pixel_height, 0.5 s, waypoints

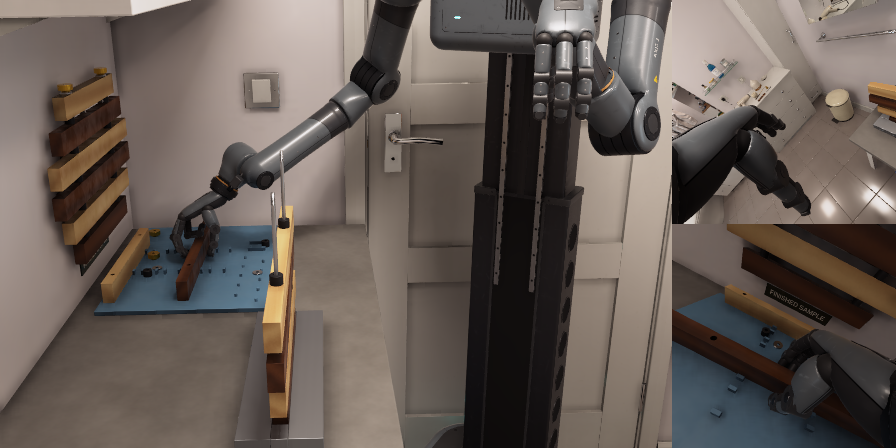R -315 588 1517, 1 97 -24, -100 0 -2, 41, tips 17 18 123, 26 75 124, 6 75 124, -13 40 67. L 263 163 918, 0 100 0, 23 0 97, 96, tips 17 13 122, 29 -106 123, 6 -107 125, -18 -107 121. Camera 627, -1 33 94, 100 2 0

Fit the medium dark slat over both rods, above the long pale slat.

R196249038500500500488t500506500i500493500m500493500r500500500
